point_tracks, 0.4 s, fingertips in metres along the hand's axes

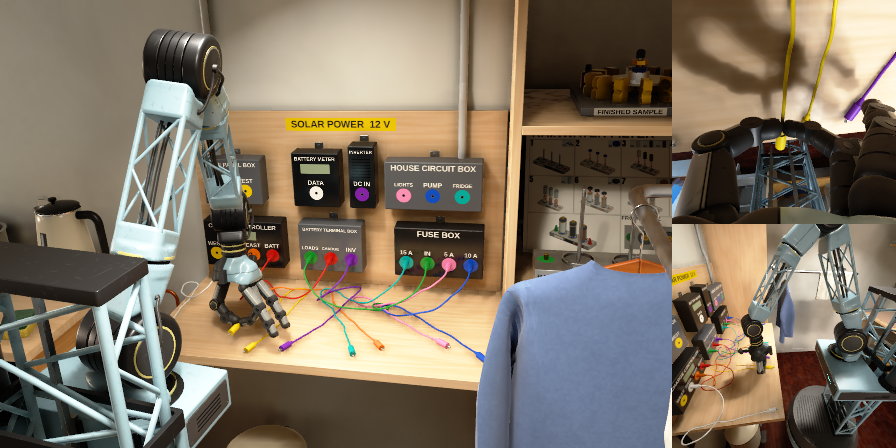R -234 245 1622, 6 98 20, 92 2 -39, 0, tips 0 -14 158, 30 106 170, 0 8 161, -30 106 170. Base. Camera 836, -5 -93 -35
0: (235.2, 275.8, 1.599)
1: (236.1, 322.7, 1.626)
2: (243.2, 323.3, 1.619)
3 thumb: (0.000, -0.014, 0.158)
4 index: (0.030, 0.106, 0.170)
5 middle: (0.000, 0.008, 0.161)
6 ring: (-0.030, 0.106, 0.170)
base: (0.000, 0.000, 0.000)

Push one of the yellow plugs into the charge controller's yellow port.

0: (234.0, 273.7, 1.598)
1: (235.1, 320.7, 1.625)
2: (242.3, 321.2, 1.618)
3 thumb: (0.000, -0.009, 0.155)
4 index: (0.030, 0.108, 0.169)
5 middle: (0.000, 0.000, 0.156)
6 ring: (-0.030, 0.112, 0.167)
